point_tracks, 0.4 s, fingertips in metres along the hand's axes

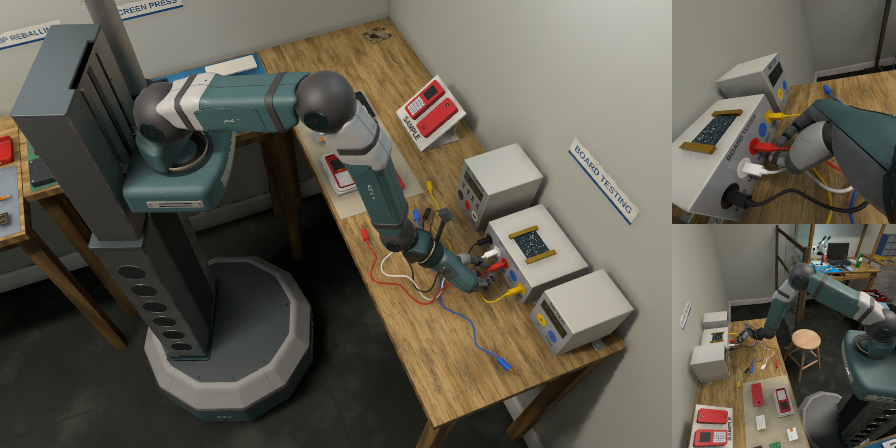R 333 103 1212, 77 -2 64, 35 85 -39, 5, tips 15 32 124, 16 61 126, 6 43 74. Base. Camera 1908, -2 -56 -83
0: (451.5, 274.4, 1.135)
1: (483.2, 264.8, 1.217)
2: (488.4, 274.9, 1.207)
3 thumb: (0.015, 0.032, 0.124)
4 index: (0.016, 0.061, 0.126)
5 middle: (0.006, 0.043, 0.074)
base: (0.000, 0.000, 0.000)

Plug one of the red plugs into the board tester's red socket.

0: (451.6, 274.3, 1.134)
1: (483.8, 265.6, 1.215)
2: (487.9, 273.6, 1.208)
3 thumb: (0.015, 0.036, 0.125)
4 index: (0.016, 0.055, 0.126)
base: (0.000, 0.000, 0.001)
